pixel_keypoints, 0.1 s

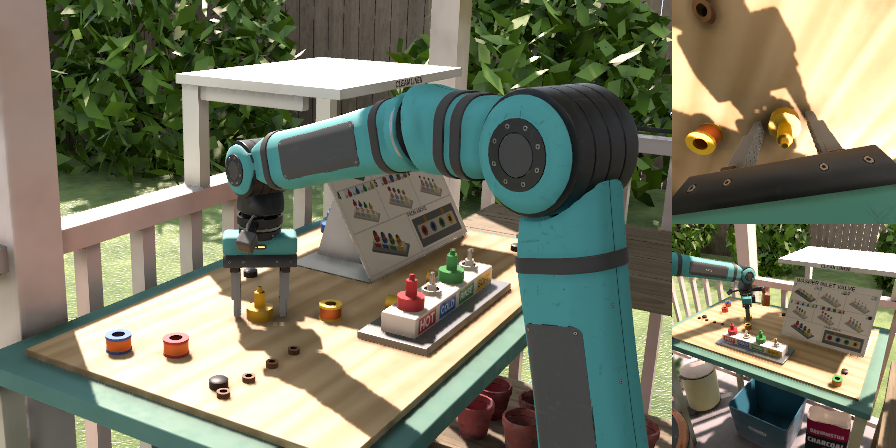R -118 130 1318, -2 96 27, -100 1 -9, 59. Base. Camera 517, 2 -96 -27

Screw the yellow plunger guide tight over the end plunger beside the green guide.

R424512500442621500405623501 B500500500
